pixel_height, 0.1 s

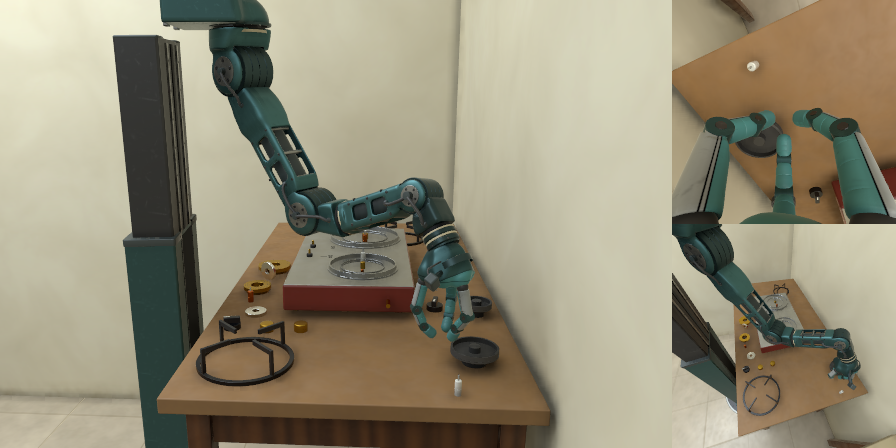R 188 437 957, -1 100 1, -57 -1 82, 25, tips 0 -21 152, 18 10 153, -18 11 152. Base. Camera 527, 0 24 97, 100 1 0

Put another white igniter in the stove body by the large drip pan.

R454347077500509499501t500500500i500500500m500500500 B500500500
